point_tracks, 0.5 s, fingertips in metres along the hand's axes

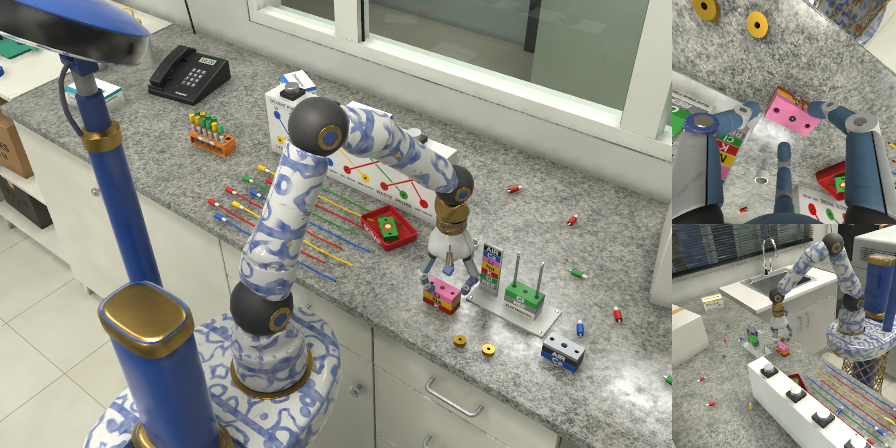R 235 119 1508, 6 77 64, -77 -38 52, 62, tips 0 -39 146, 33 19 147, -34 20 147. Base. Camera 2036, -5 -77 -64
0: (449.9, 236.5, 1.431)
1: (464.2, 288.2, 1.487)
2: (431.1, 271.8, 1.529)
3 thumb: (0.000, -0.039, 0.146)
4 index: (0.033, 0.019, 0.147)
5 middle: (-0.034, 0.020, 0.147)
base: (0.000, 0.000, 0.000)

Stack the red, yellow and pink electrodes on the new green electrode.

0: (449.5, 239.9, 1.437)
1: (463.9, 291.2, 1.493)
2: (430.9, 274.9, 1.535)
4 index: (0.034, 0.019, 0.146)
